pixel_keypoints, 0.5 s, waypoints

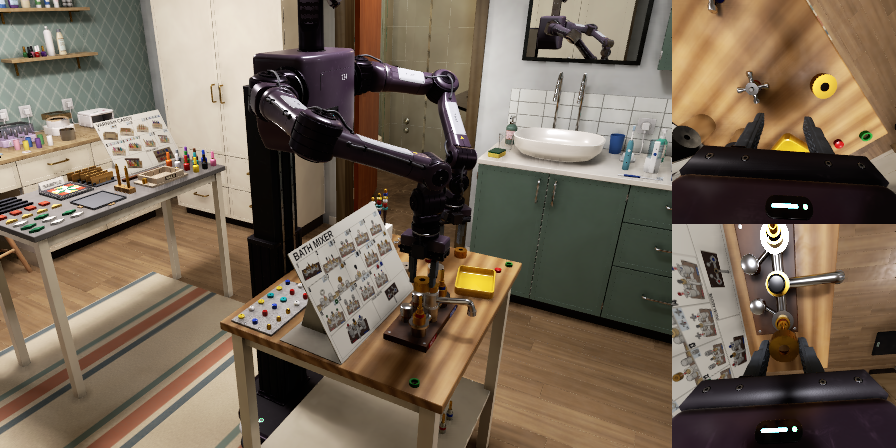R 215 138 1273, 1 92 39, 86 19 -47, 40. L 378 56 1699, 0 92 40, 98 -9 20, 56. Base. Camera 814, -1 -92 -40

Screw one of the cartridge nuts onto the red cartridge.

R587538514575598511594605517 L627477540634523539613526539 B500500500
